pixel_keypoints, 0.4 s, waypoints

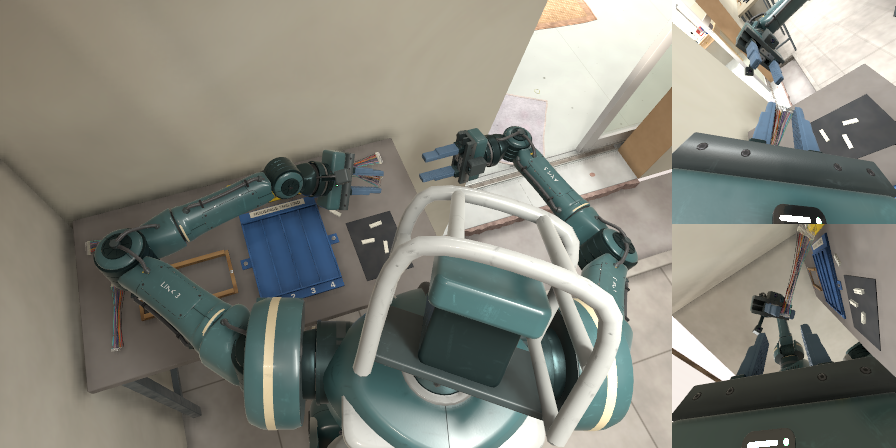R 193 -120 1040, -95 26 -19, 3 66 75, 46. L 81 -87 1013, 85 -2 53, -12 97 22, 24. Base. Camera 1812, 1 -46 -89

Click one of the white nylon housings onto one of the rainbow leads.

R608400524564386509559429494 L498428524551428505551415505 B500500500
